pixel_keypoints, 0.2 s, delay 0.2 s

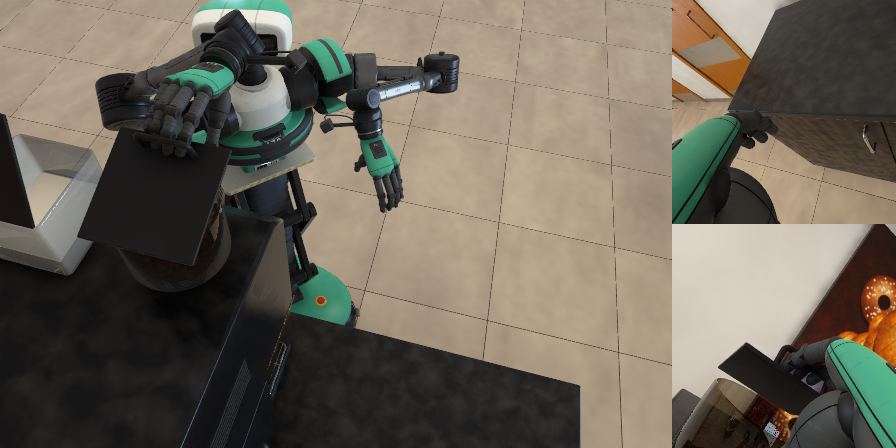R -192 -97 731, -22 98 1, -14 -2 -99, 90, tips 15 -6 124, 21 99 125, 4 99 125, -12 100 122, -28 99 105. L 85 -86 1324, -5 59 81, -46 -73 51, 96, tips 15 23 118, 21 -116 118, 4 -117 119, -13 -117 115, -28 -113 96. Camera 1314, 1 -59 -81

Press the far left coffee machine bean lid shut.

R386290558381421550351400552t500500500i500500500m500501500r500500500 L539396500522422500545471500t500500500i500500500m500501500r500500500l500499499
